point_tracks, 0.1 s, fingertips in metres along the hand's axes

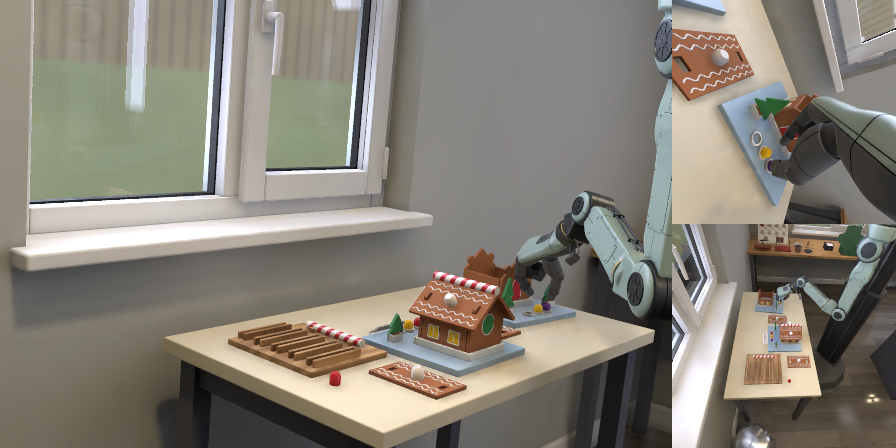R 460 152 1946, 19 82 54, -82 -17 55, 15, tips 20 32 149, 21 81 150, 8 52 89, -13 49 79. Base. Camera 501, 8 -98 -17
0: (535.8, 247.3, 1.881)
1: (546.8, 291.9, 1.936)
2: (531.9, 288.6, 1.956)
3 thumb: (0.020, 0.032, 0.149)
4 index: (0.021, 0.081, 0.150)
5 middle: (0.008, 0.052, 0.089)
6 ring: (-0.013, 0.049, 0.079)
base: (0.000, 0.000, 0.000)

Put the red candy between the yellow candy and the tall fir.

0: (534.0, 235.1, 1.864)
1: (545.3, 280.6, 1.918)
2: (530.2, 277.4, 1.938)
4 index: (0.021, 0.082, 0.150)
5 middle: (0.008, 0.053, 0.090)
